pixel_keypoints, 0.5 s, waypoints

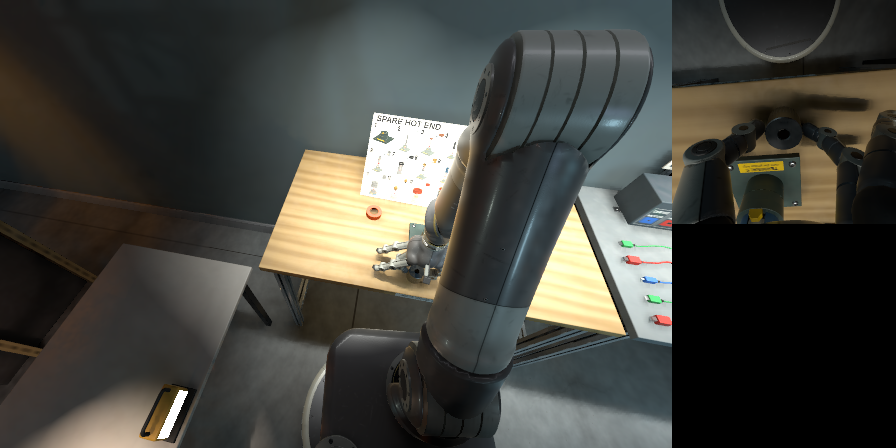R 250 148 838, 0 58 82, -95 -26 18, 50, tips 0 -38 176, 30 121 160, 0 35 178, -30 125 157. Base. Head 4 55. Camera 1606, 0 -58 -82

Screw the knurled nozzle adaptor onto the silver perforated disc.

R590542503586574505571567500t500519495i500496504m500472491r500493506 B500500500
